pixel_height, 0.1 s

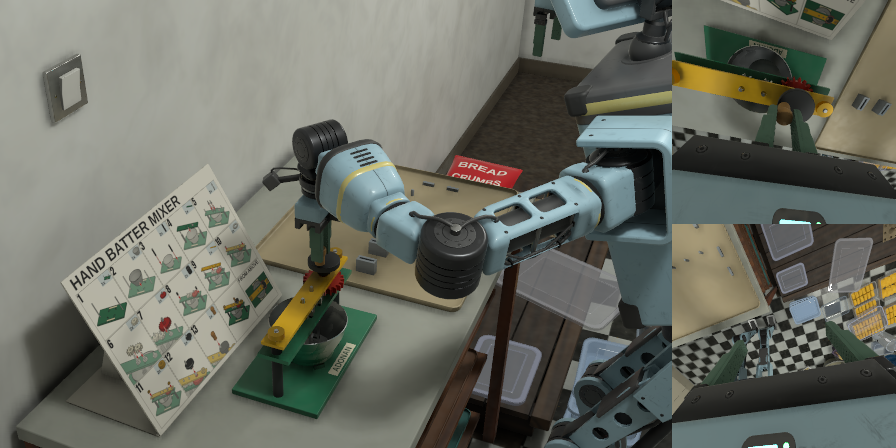R 478 721 1909, 0 100 0, 52 0 86, 110. L -22 870 1290, 0 100 0, 38 0 93, 20. Base. Camera 1067, 0 53 85, 100 -1 0

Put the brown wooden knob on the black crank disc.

R546041346 L320252192500500500490
